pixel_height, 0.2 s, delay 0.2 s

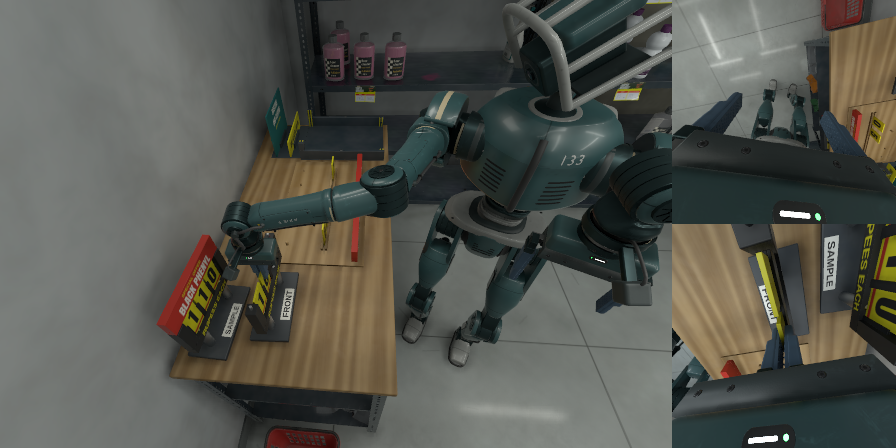R -226 677 420, 0 100 0, -100 0 5, 4. L 318 444 236, 0 100 0, -87 0 50, 110. Base. Camera 863, -4 76 65, 100 5 0

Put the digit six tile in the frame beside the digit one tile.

R261272186500500500516 L557286419 B500500500
